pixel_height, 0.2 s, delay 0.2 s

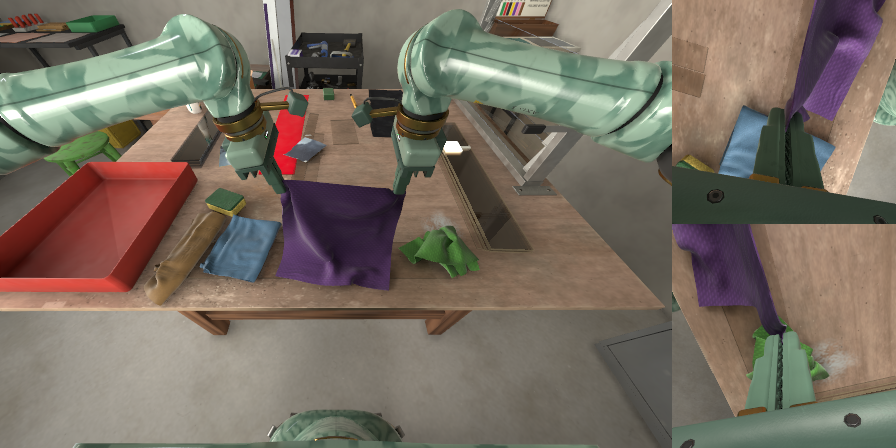R 123 292 340, 1 100 8, 0 -8 100, 2. L -108 290 340, 21 97 8, 1 8 -100, 2. Base. Head 0 50. Camera 497, 0 77 64, 100 0 0

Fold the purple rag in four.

R391187166501500500498 L285186167501500500498 B500500500
